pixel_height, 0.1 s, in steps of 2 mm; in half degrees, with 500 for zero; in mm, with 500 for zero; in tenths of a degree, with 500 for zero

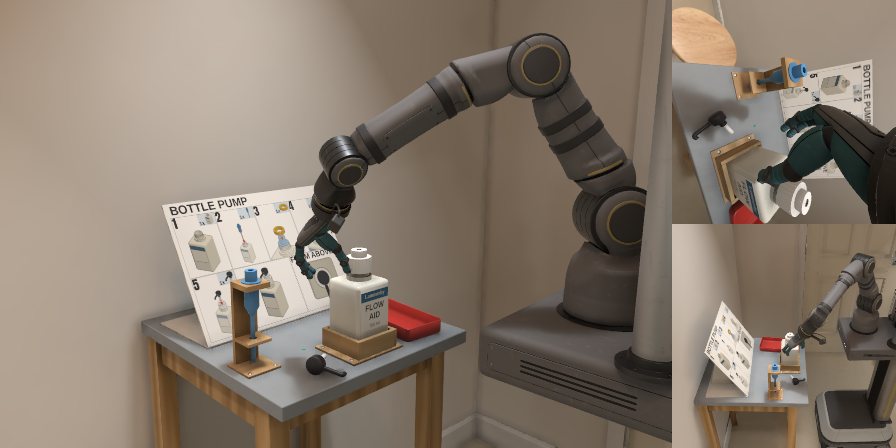R -17 284 1004, 37 89 26, -86 22 45, 61, tips 12 2 104, 17 76 105, 3 76 105. Base. Camera 1263, 0 20 98, 100 0 0

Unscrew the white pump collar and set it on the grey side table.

R339245507509560512493t501508500i500495500m500499500 B500500500
